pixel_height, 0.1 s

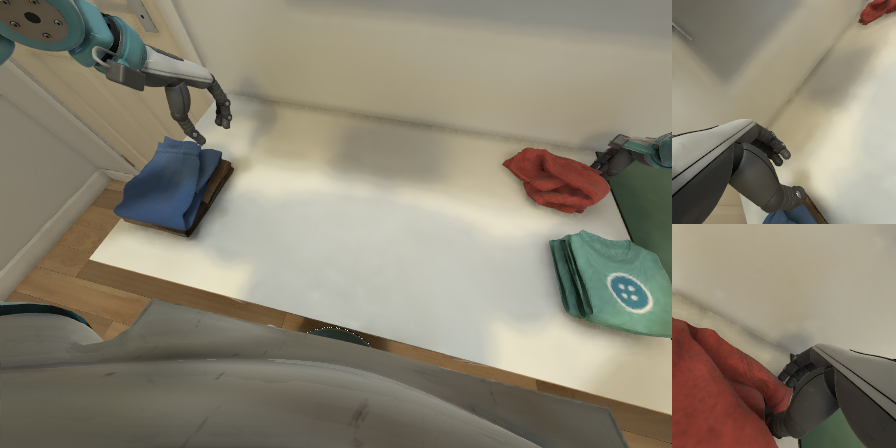R 643 432 369, 3 100 3, 63 -4 77, 49, tips 15 15 124, 21 79 126, 4 79 125. L -229 281 347, -4 100 -8, -45 -9 -89, 42, tips 15 -19 124, 21 -75 125, 4 -76 125. Base. Head 12 62. Camera 453, 0 88 47, 100 0 0

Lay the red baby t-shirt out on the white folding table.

R594174018500500500501t500500500i500500500m500500500 L210128172500500500499t499500500i500500500m500500500 B500500500
